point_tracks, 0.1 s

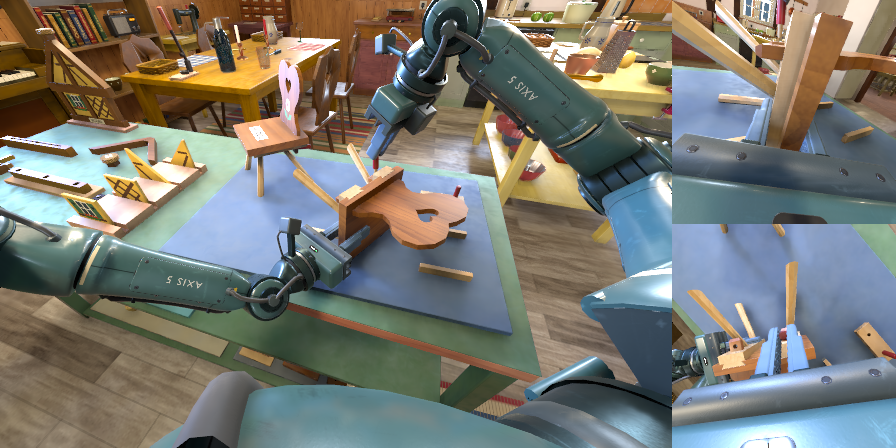R 74 -134 468, -29 47 83, 71 -48 52, 9. L 38 7 498, 70 -48 52, 71 48 -51, 29. Base. Head -20 43. Camera 417, 0 -73 -68
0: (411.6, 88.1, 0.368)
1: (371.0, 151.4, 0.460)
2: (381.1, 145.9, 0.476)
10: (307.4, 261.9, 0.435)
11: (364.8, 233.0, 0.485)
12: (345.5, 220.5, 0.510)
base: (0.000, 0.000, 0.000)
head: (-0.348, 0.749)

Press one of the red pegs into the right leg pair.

0: (411.4, 88.3, 0.369)
1: (372.6, 150.5, 0.464)
2: (379.6, 146.8, 0.474)
10: (307.3, 264.3, 0.438)
11: (358.8, 232.7, 0.497)
12: (350.5, 227.3, 0.508)
